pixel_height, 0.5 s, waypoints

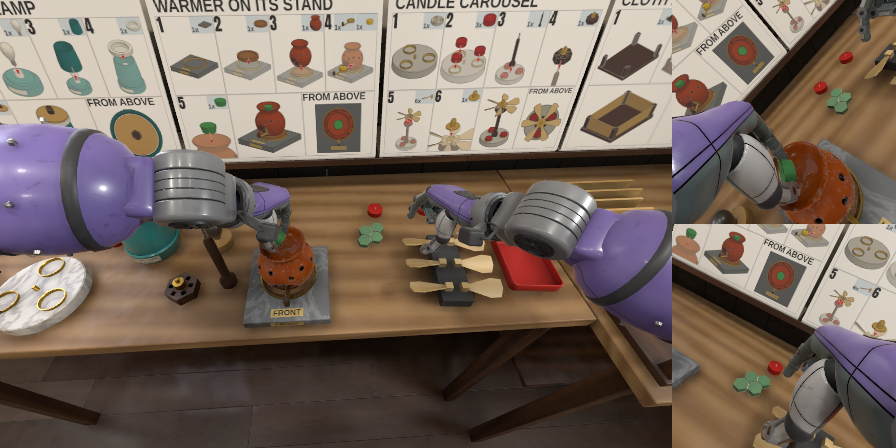R 151 405 349, -28 95 14, -19 -20 96, 39, tips 15 9 124, 14 84 126, 7 43 74, -10 40 66. L -100 394 324, 0 100 2, -33 2 -95, 14, tips 15 -26 124, 15 -67 126, 6 -44 66, -10 -41 58. Base. Head 0 48. Camera 738, 0 74 67, 100 0 0

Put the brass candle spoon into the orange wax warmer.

R418229333500500500499t500500500i500500500m500500499r500500500 L280237343513499538486t501488497i502511497m500499497r500499498 B500500500 E500500
